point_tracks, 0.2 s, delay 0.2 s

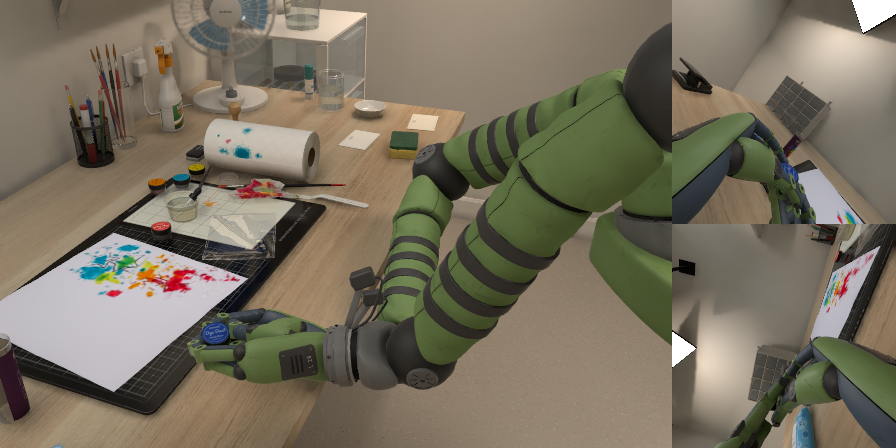R -140 146 816, -67 5 -74, -72 -27 63, 14, tips 10 23 147, 16 65 145, 5 38 70. L -141 135 812, -69 -6 72, 71 -23 66, 22, tips 16 -14 147, 15 -67 143, 6 -35 79. Camera 646, 1 -87 -50
0: (290.3, 326.9, 0.905)
1: (228.5, 348.3, 0.805)
2: (211.2, 337.5, 0.827)
3: (0.010, 0.023, 0.147)
4: (0.016, 0.065, 0.145)
5: (0.005, 0.038, 0.070)
10: (280.9, 354.1, 0.725)
11: (232.5, 328.2, 0.826)
12: (203.9, 340.1, 0.798)
13: (0.016, -0.014, 0.147)
14: (0.015, -0.067, 0.143)
15: (0.006, -0.035, 0.079)

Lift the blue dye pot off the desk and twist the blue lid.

0: (290.5, 327.0, 0.905)
1: (225.0, 346.1, 0.809)
2: (214.9, 339.8, 0.822)
3: (0.008, 0.056, 0.143)
4: (0.019, 0.027, 0.126)
5: (0.006, 0.037, 0.067)
10: (280.6, 353.8, 0.726)
11: (225.8, 330.7, 0.820)
12: (210.6, 337.0, 0.805)
13: (0.017, -0.052, 0.145)
14: (0.018, -0.033, 0.129)
15: (0.007, -0.035, 0.074)
